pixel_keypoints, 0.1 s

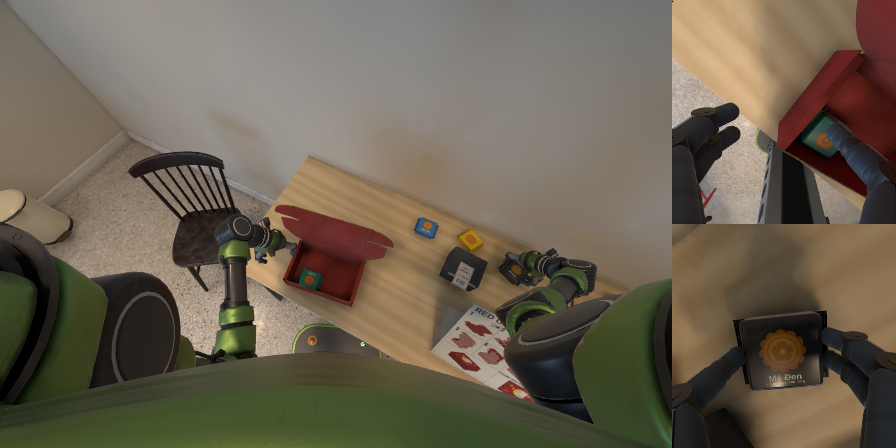R 665 171 963, 14 35 93, 59 73 -36, 67, tips 0 -43 145, 12 40 147, -12 42 147. L -195 105 886, 0 45 90, 98 -18 9, 78, tips 0 48 145, 12 -48 147, -12 -47 147. Base. Camera 1783, 0 -45 -90

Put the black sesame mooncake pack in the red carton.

R699551463672549466688573471t500507499i500495499m500494499 L434524500457541500425549500t500500500i500500500m500500500 B500500500
